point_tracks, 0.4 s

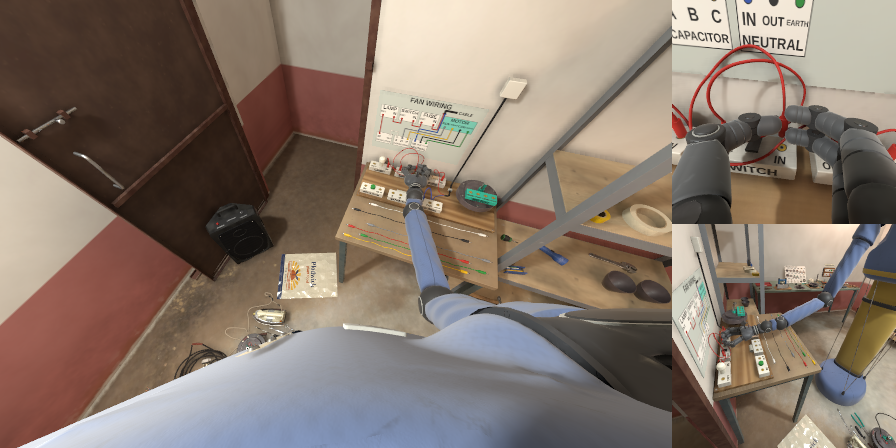R 439 -309 1218, 27 -71 65, 96 22 -16, 3, tips 0 -14 159, 15 10 160, -15 13 161. Base. Camera 1735, 0 -53 -84
0: (414.7, 179.0, 1.141)
1: (413.5, 165.7, 1.220)
2: (417.8, 166.5, 1.216)
3: (0.000, -0.014, 0.159)
4: (0.015, 0.010, 0.160)
5: (-0.015, 0.013, 0.161)
base: (0.000, 0.000, 0.000)

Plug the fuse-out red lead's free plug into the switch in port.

0: (414.6, 179.8, 1.141)
1: (413.7, 166.5, 1.220)
2: (417.4, 167.1, 1.217)
3: (0.000, -0.007, 0.155)
4: (0.015, 0.004, 0.157)
5: (-0.015, 0.005, 0.157)
